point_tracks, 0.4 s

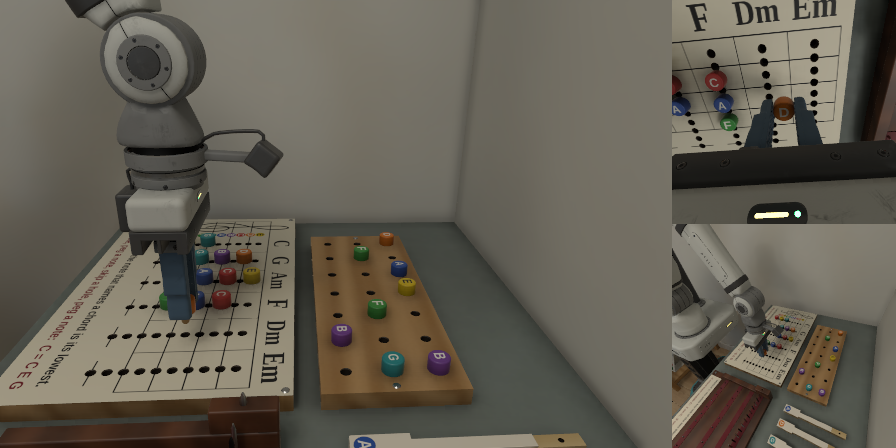R -150 74 484, -2 93 37, 7 37 -93, 21. Camera 305, 2 -93 -37
0: (169.3, 180.5, 0.441)
1: (186.5, 287.8, 0.503)
2: (177.6, 308.7, 0.465)

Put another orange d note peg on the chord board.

0: (106.3, 190.6, 0.460)
1: (128.6, 294.7, 0.519)
2: (118.6, 310.6, 0.489)
